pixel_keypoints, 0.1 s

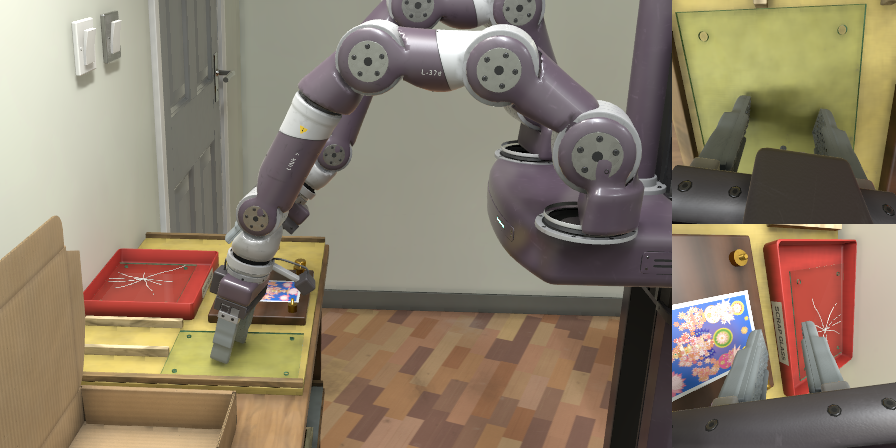R -163 34 1449, -69 71 13, -72 -65 -26, 33. L -162 181 1284, -26 90 36, 25 -30 92, 60. Base. Camera 613, 1 -95 -32

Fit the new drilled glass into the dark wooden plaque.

R467456500430545495408517491 L416576502409662502390696502 B500500500
